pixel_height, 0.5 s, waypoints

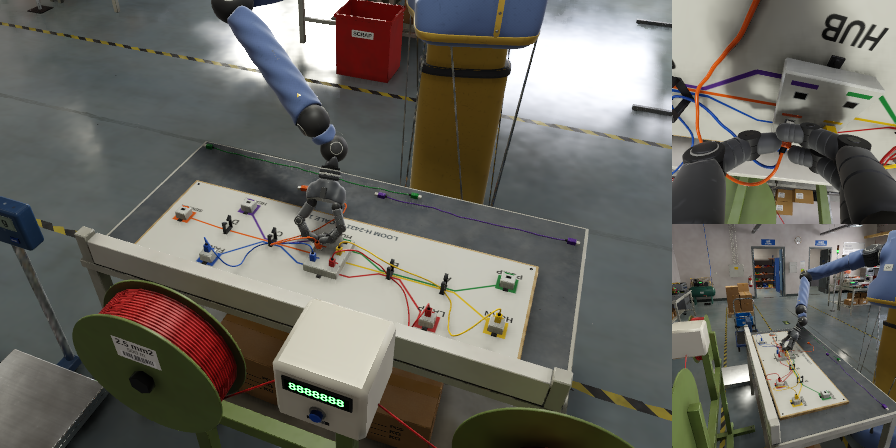R -55 1112 1242, -17 78 -60, 97 3 -25, 0, tips 0 -14 161, 15 0 157, -15 16 162. Base. Camera 1184, 0 64 76, 100 0 0

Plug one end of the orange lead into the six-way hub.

R317241070494500512500t500510494i500499499m500483490 B500500500
